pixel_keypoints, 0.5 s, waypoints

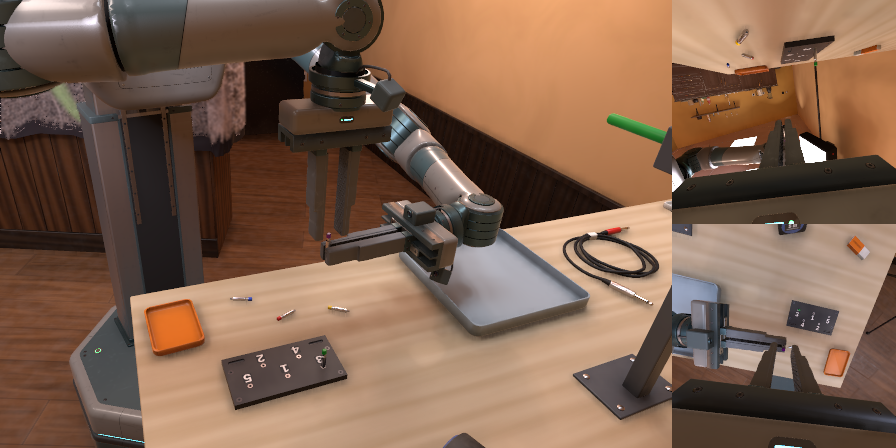R -9 3 646, -7 87 49, -89 17 -43, 26. L -5 39 671, -89 17 -42, 45 46 -76, 5. Camera 499, 7 -87 -49

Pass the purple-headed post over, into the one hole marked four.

R497388512506511511476520511 L567517500498547503492535497
